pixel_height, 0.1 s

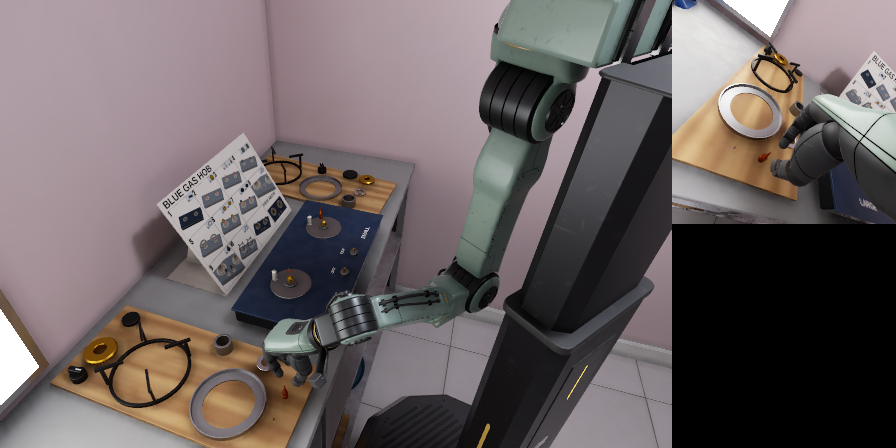R -90 788 523, -3 100 1, -88 -3 47, 10, tips 19 35 148, 21 77 150, 8 53 90, -13 48 79. Base. Camera 865, 1 61 80, 100 -1 0

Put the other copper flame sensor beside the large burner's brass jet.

R285380062501500500501t500500500i500500500m500500500r500500500
